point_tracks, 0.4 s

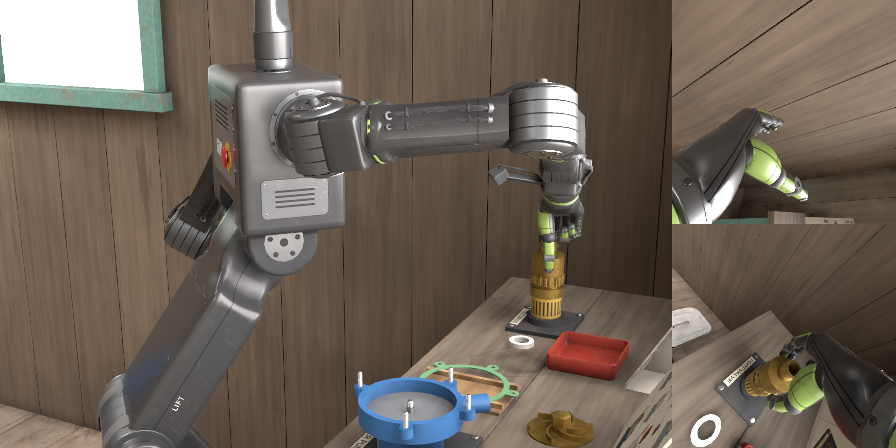R 373 59 1677, 3 96 28, 21 -28 94, 62, tips 15 8 125, 24 85 126, 6 85 126, -10 40 66, -22 39 59. L 35 -205 2130, 94 -3 -35, -35 1 -94, 96, tips 15 12 123, 21 -106 124, 4 -106 125, -13 -107 122, -28 -104 102. Base. Camera 641, -2 -96 -27
0: (549.8, 190.3, 1.643)
1: (547.8, 264.2, 1.638)
2: (547.7, 249.6, 1.715)
3: (0.015, 0.008, 0.125)
4: (0.024, 0.085, 0.126)
5: (0.006, 0.085, 0.126)
6: (-0.010, 0.040, 0.066)
7: (-0.022, 0.039, 0.059)
10: (300.9, 134.4, 2.173)
11: (341.6, 128.8, 2.076)
12: (359.2, 132.9, 2.185)
13: (0.015, 0.012, 0.123)
14: (0.021, -0.106, 0.124)
15: (0.004, -0.106, 0.125)
16: (-0.013, -0.107, 0.122)
17: (-0.028, -0.104, 0.102)
base: (0.000, 0.000, 0.000)

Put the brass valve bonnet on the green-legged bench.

0: (548.8, 190.7, 1.645)
1: (535.7, 263.2, 1.647)
2: (555.7, 251.2, 1.710)
3: (0.015, 0.008, 0.124)
7: (-0.022, 0.039, 0.060)
10: (300.7, 134.2, 2.172)
11: (341.4, 128.7, 2.076)
12: (359.0, 132.8, 2.184)
base: (0.000, 0.000, -0.001)
